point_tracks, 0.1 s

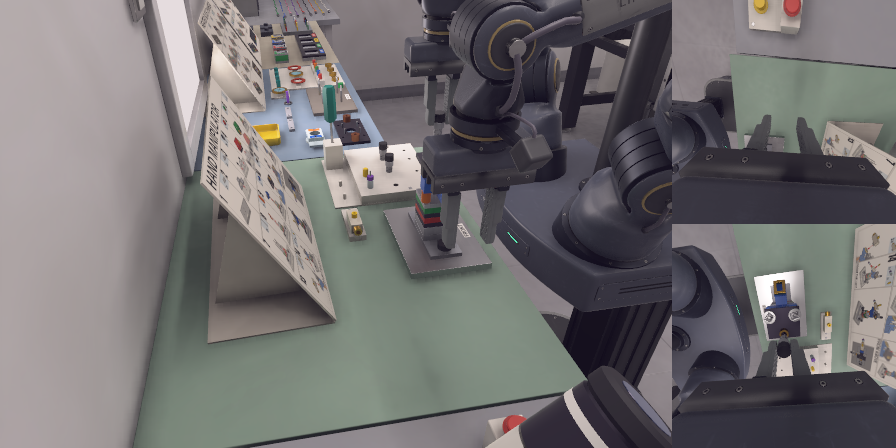R 165 -174 792, 4 83 56, -99 10 -7, 18. L 155 11 577, 4 82 56, -99 12 -10, 36. Base. Camera 1323, -4 -83 -56
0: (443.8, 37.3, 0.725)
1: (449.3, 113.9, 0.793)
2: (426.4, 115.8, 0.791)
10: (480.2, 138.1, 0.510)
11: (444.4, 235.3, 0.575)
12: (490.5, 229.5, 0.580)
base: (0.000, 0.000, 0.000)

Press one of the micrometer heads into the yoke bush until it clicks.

0: (443.6, 41.3, 0.728)
1: (443.4, 117.5, 0.796)
2: (431.3, 118.5, 0.795)
10: (480.2, 138.1, 0.510)
11: (444.4, 235.4, 0.575)
12: (490.5, 229.5, 0.580)
